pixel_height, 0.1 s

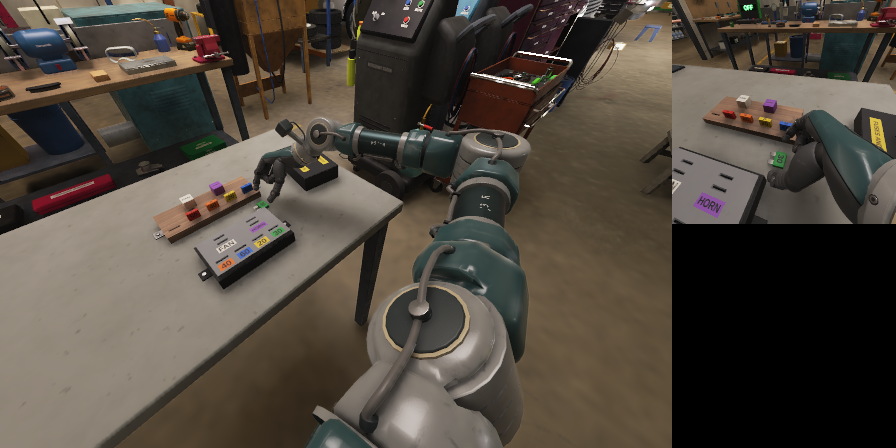R -189 406 505, -44 78 -43, -70 0 72, 33, tips 15 12 124, 15 77 125, 6 44 74, -10 40 66, -21 39 59. Base. Camera 460, 0 72 69, 100 0 0

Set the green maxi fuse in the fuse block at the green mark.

R262191049500500500495t500501500i500496500m500500500r500500500l500500500 B500500500
